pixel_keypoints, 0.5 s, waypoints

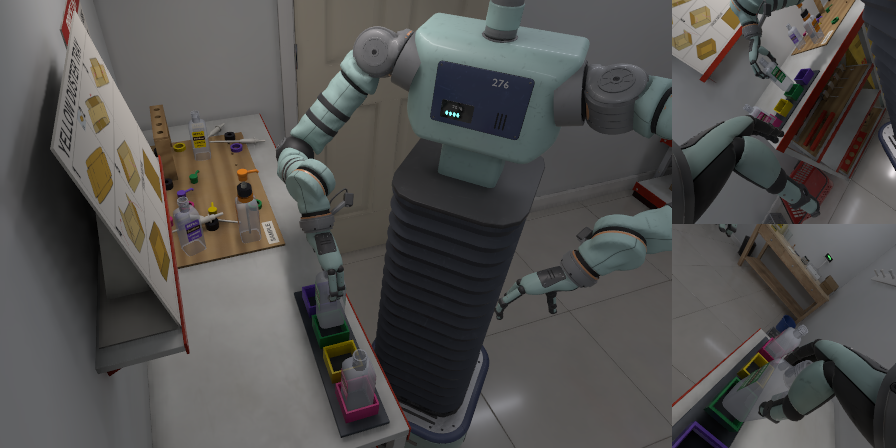R -10 118 956, -2 76 65, 30 63 -72, 46, tips 13 9 104, 18 68 105, 3 68 105. L 347 157 895, -1 76 65, 100 -2 4, 81, tips 13 10 103, 18 -89 104, 3 -90 105. Base. Camera 879, 1 -76 -65

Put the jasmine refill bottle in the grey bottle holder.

R495535519490587511498615523t501510499i500493499m500495499 L706557500714626500661628500 B500500500
